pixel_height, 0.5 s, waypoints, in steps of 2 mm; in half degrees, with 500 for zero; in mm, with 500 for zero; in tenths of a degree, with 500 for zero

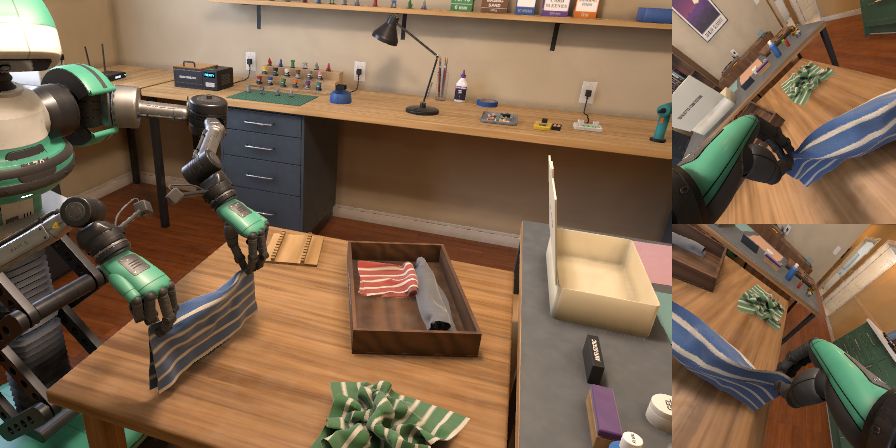R -274 532 720, 8 100 -4, 88 -9 -47, 0, tips 16 40 123, 24 54 125, 6 53 125, -10 43 56, -22 42 51. L -159 533 932, 8 100 -5, -87 9 48, 0, tips 16 -40 123, 24 -55 125, 6 -54 125, -10 -42 56, -22 -42 51. Base. Camera 1425, 2 42 91, 100 -4 0

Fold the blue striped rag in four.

R160320447497526497500t500511496i498492497m500494497r500500500l501499501 L269272447496529496500t500489496i498505498m500507497r500500500l500500500 B500499500
